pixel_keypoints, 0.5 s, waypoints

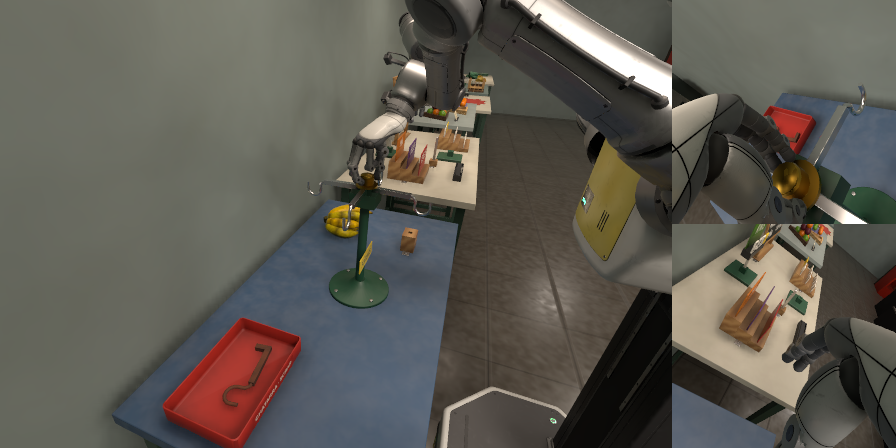R 248 -346 1068, -3 88 48, 44 -42 79, 104, tips 9 -10 133, 26 113 134, 7 112 136, -11 44 71. L 74 -113 793, -3 88 48, 81 -26 53, 37, tips 14 -24 134, 25 -77 136, 7 -77 135, -11 -43 71. Base. Camera 616, 3 -88 -48

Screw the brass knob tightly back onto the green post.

R582275499571342504581332496t500500500m500500500r500499499 L534350501537425497523430504t501494500i500506500m500505501r500500500 B500500500
